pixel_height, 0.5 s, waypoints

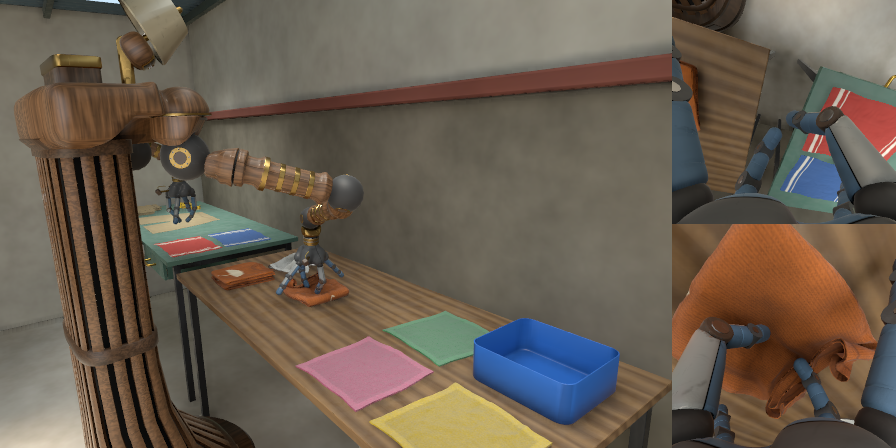R -118 622 1664, -4 100 5, -59 -7 80, 53, tips 0 -38 178, 146 0 157, 0 34 178, -146 0 157. L -737 410 2067, 0 100 0, -99 0 -11, 16, tips 0 18 179, 146 0 157, 0 -18 179, -146 0 158. Base. Camera 649, -1 22 98, 100 4 0

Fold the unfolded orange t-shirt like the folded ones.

R310286026500500500508t500498500i501500499m500507501r500500500 L182218239500499500499t500500500i500500500m500500500r500500500
